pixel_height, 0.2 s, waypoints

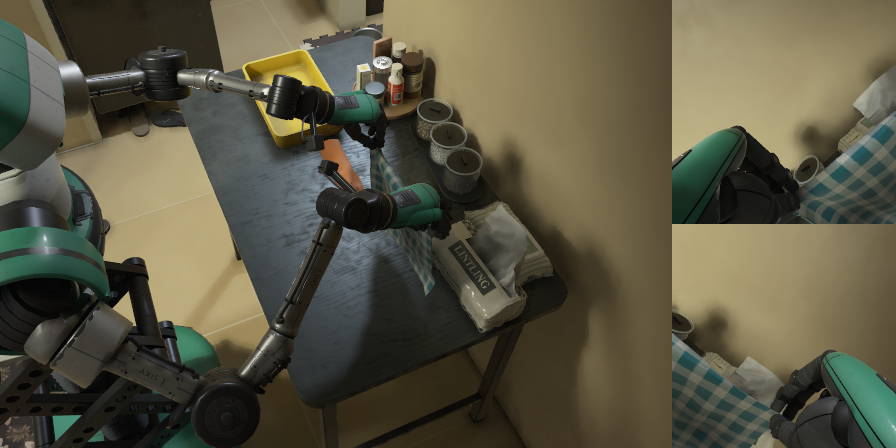R 135 861 667, 32 94 12, 83 -34 44, 0, tips 16 42 122, 21 56 125, 4 57 125, -13 52 122, -28 54 109. L 56 860 867, 32 94 14, -91 34 -25, 0, tips 15 -40 125, 21 -53 126, 4 -50 127, -13 -47 122, -28 -49 109. Base. Camera 1127, -2 79 61, 100 2 0

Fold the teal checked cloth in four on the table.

R424223266500500499501t500507497i499495498m500497499r500500500 L373141266499501500501t501482493i499511496m501507496r500499500l500499500 B500500500
